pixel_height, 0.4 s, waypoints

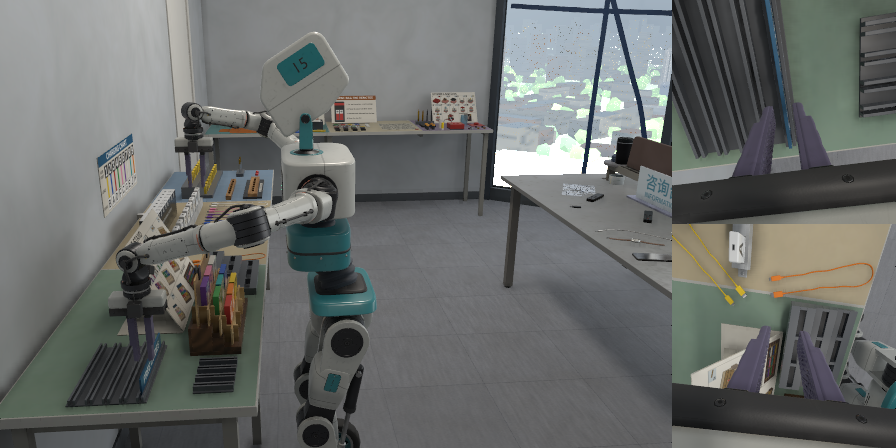R -504 541 2149, -1 100 -1, 100 1 8, 34. L -481 778 1352, 0 100 0, 100 0 8, 23. Base. Camera 864, 0 31 95, 100 0 0

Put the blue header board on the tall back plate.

R196183323 L145369042500500500500 B500500500
